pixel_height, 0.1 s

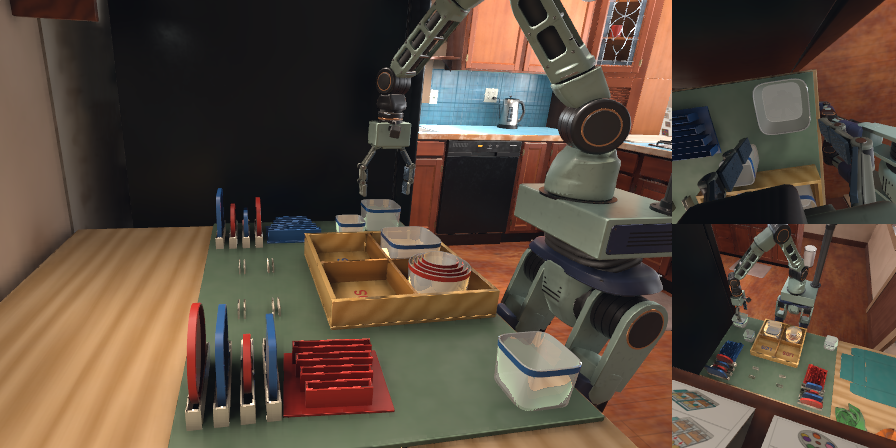R 144 285 1147, 0 100 -1, 95 0 31, 113. Base. Camera 408, 1 32 95, 100 -4 0

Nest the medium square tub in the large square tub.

R381191112501512501500
